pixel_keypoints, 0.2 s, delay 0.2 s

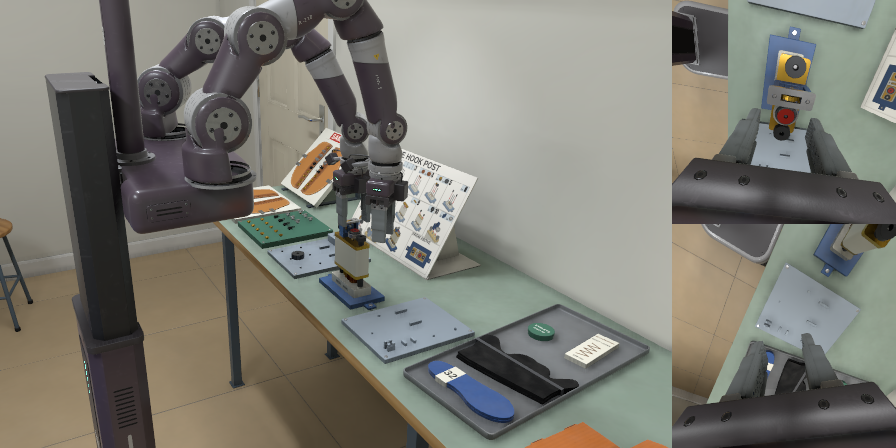R 98 17 1307, -1 93 36, 38 -33 86, 42. L 44 -14 1517, 0 93 36, 88 -17 44, 55. Base. Camera 742, 1 -93 -36

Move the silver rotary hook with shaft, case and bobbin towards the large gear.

R548429500 L519443509530507509505516509 B500500500
